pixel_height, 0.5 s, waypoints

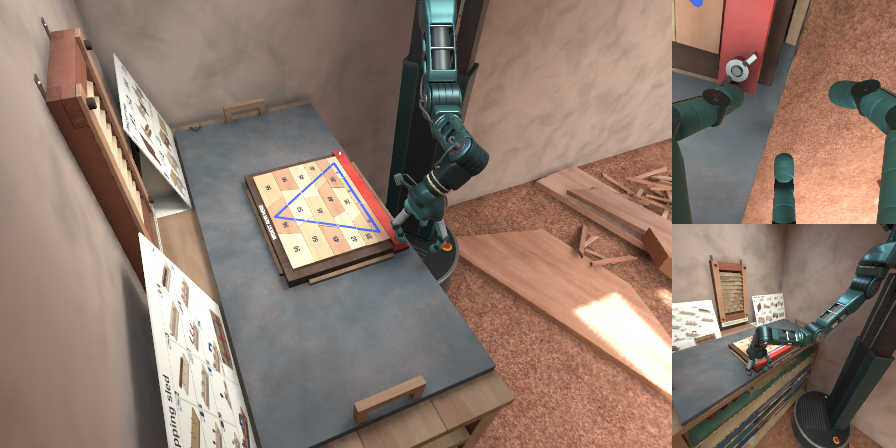R 209 792 725, -1 100 1, 99 0 16, 75, tips 0 -43 152, 41 24 153, -41 23 152. Base. Camera 872, 0 72 69, 100 -1 0

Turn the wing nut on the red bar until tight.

R408227079500500500504t500495501i499500500m500500500 B500500500
